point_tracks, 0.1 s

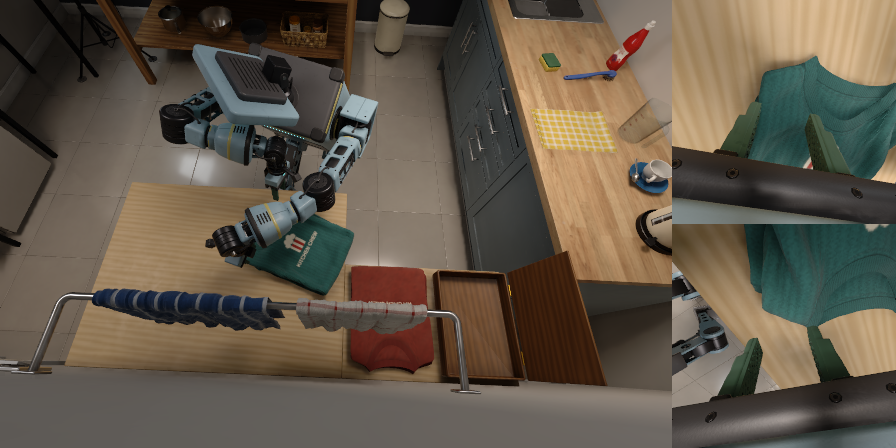R -217 -123 1184, -9 56 82, -32 77 -56, 49. L -303 103 1080, 2 26 97, 33 -91 24, 48. Base. Camera 1131, 4 -42 -91
0: (276.3, 168.8, 1.086)
1: (281.9, 184.6, 1.204)
2: (274.4, 197.4, 1.165)
10: (237.1, 246.1, 0.964)
11: (252.1, 243.5, 1.088)
12: (244.3, 261.7, 1.072)
base: (0.000, 0.000, 0.000)

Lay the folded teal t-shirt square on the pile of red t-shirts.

0: (276.1, 168.9, 1.086)
1: (281.8, 184.7, 1.204)
2: (274.3, 197.5, 1.165)
10: (237.0, 246.2, 0.964)
11: (252.0, 243.6, 1.088)
12: (244.2, 261.8, 1.072)
base: (0.000, 0.018, -0.041)
